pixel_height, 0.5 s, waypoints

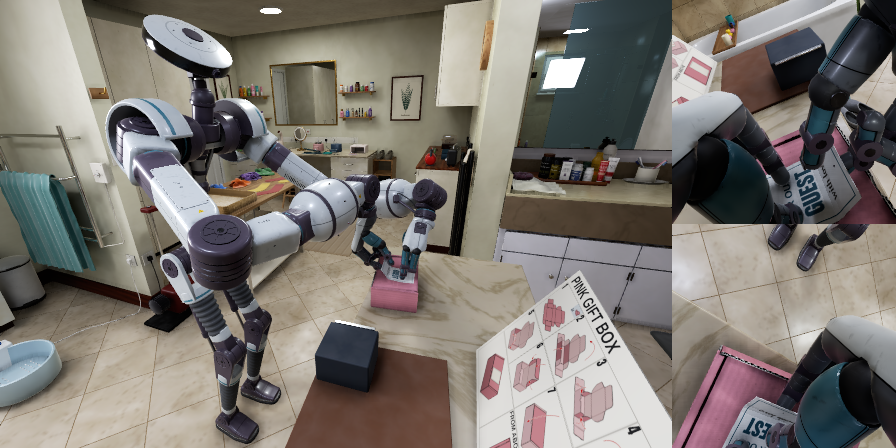R 140 476 827, 68 71 -19, -62 70 36, 4, tips 21 40 153, 24 76 155, 9 54 93. L 199 494 813, -19 98 5, 23 0 97, 11, tips 22 -37 153, 23 -81 155, 9 -55 93. Base. Camera 585, -1 38 93, 100 3 0

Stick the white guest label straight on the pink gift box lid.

R384263107500500500499t500500500i500499500m500500499 L403272078500500501509t495507501i499496500m500500500 B500500500
